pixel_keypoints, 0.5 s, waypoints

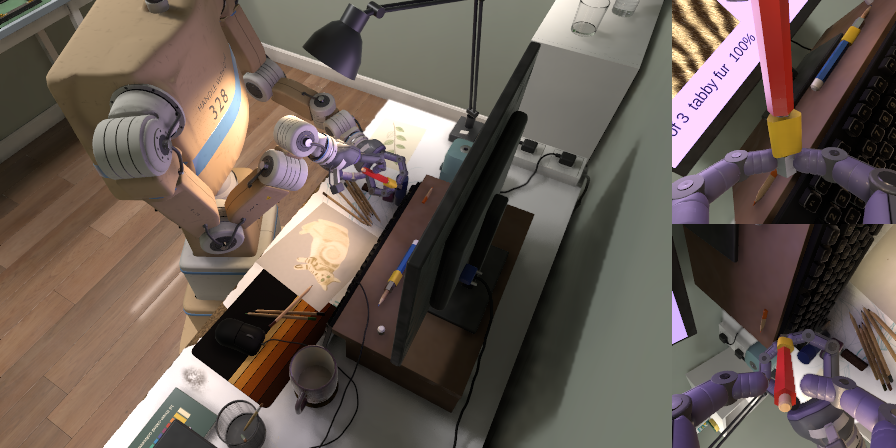R 81 -113 1056, 67 23 71, -75 23 62, 23, tips 0 -20 130, 0 20 130. L 151 -88 1122, 60 70 -39, -59 71 38, 9, tips 0 14 130, 0 -11 131. Base. Camera 1020, -3 -61 -79

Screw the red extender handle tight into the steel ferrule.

R499397499540419503529426496t500505500i500494500 L530396500559449499564439502t500479485i500534465 B500500500
